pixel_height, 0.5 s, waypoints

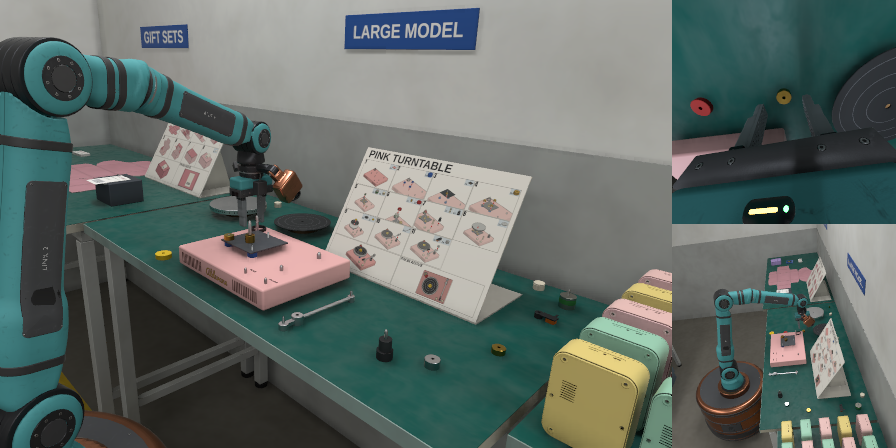R -215 410 1302, -1 100 -1, 66 1 75, 50. Base. Camera 460, 1 30 95, 100 -3 0

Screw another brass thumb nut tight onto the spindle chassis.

R251231015501500500500 B500500500
